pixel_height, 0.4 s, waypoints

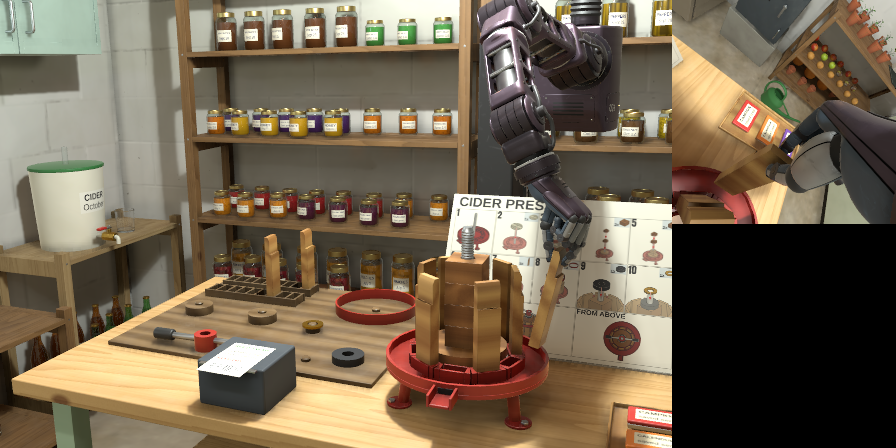R 315 280 1016, -18 98 3, 83 16 -53, 1, tips 13 30 104, 13 50 105, 5 38 53, -8 35 47, -18 35 43. Base. Camera 526, 0 22 98, 100 2 0

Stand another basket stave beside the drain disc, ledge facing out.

R549268235500518504499t501511496i502489496m500500500r500499501l500500500 B500500500
